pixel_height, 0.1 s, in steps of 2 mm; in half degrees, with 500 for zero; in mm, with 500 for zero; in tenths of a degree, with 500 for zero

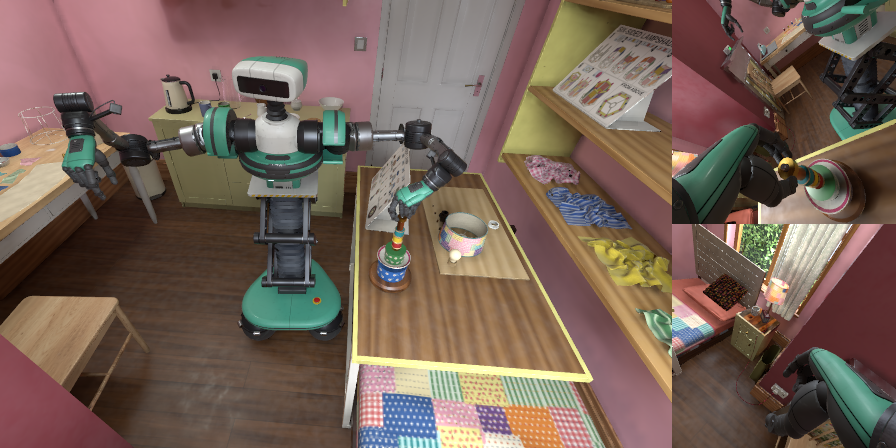R -598 496 719, 17 99 1, 12 -1 -99, 39, tips 15 10 125, 15 83 126, 6 44 74, -10 40 66, -21 39 59. L 235 627 798, 0 100 0, 99 0 12, 24, tips 16 -28 124, 24 -66 125, 6 -68 125, -10 -42 56, -22 -41 51. Base. Camera 1705, 2 64 77, 100 -3 0

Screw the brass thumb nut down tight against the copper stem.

R106187604500500500501t500500500i500501500m500500500r500500500l501500500 L402215539501498500486t499495499i500503499m500502499r500499500l500499500 B500500500
